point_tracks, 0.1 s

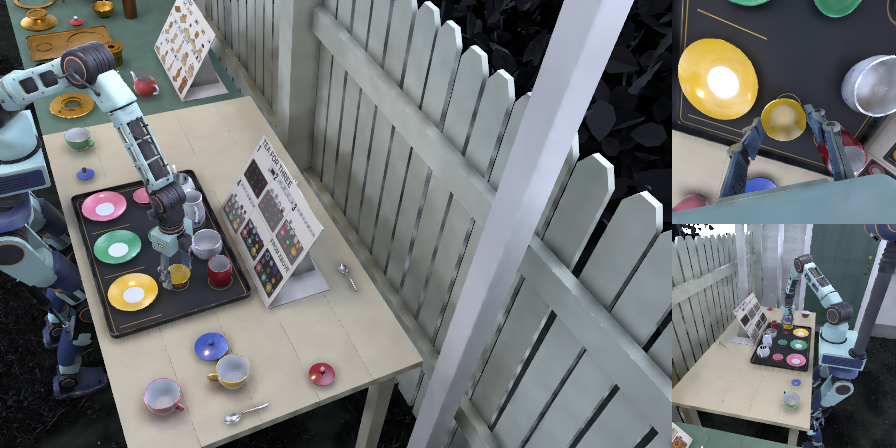R -436 134 1774, -9 71 70, 47 -59 66, 70. Base. Camera 1443, 9 -71 -70
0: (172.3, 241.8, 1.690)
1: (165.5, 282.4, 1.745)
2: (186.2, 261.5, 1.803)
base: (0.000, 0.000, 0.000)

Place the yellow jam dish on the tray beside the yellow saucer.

0: (172.8, 239.5, 1.698)
1: (167.6, 278.9, 1.757)
2: (185.8, 260.3, 1.809)
